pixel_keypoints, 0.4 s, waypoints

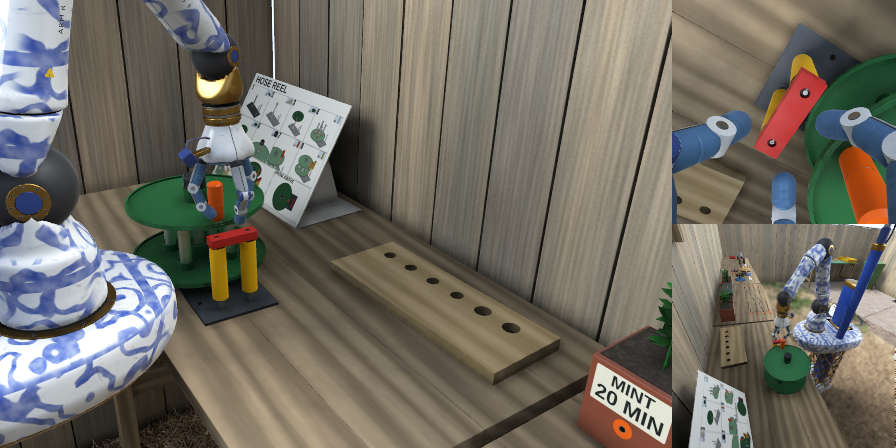R -174 -23 1043, 3 92 38, -53 -31 79, 50, tips 0 -33 146, 29 16 146, -29 16 146. Base. Camera 613, 2 -91 -42

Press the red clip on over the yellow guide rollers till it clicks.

R402348436425476418394446458t500475500i521513500m478512500 B500500500
